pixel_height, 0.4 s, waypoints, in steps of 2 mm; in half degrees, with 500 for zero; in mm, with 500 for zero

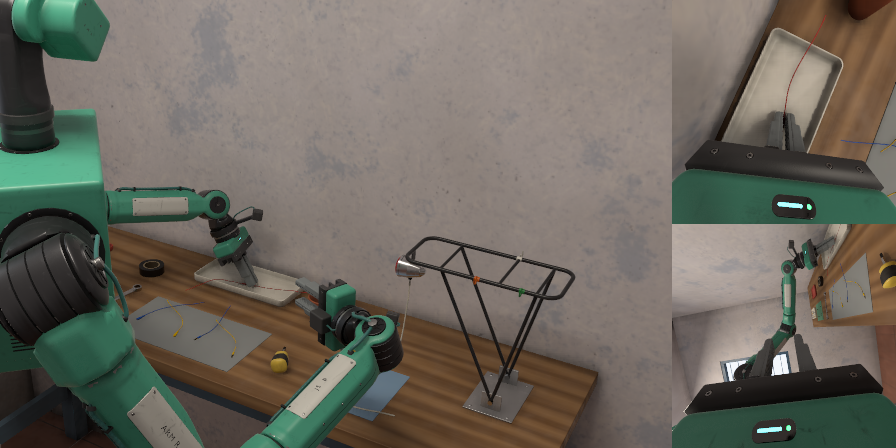R -39 778 1381, -62 0 78, 0 100 0, 30. L -179 1016 1862, 45 88 -13, -26 -1 -97, 5. Camera 1796, 1 42 91, 100 -3 0

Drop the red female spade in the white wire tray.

R303292509 L250280390501500500525
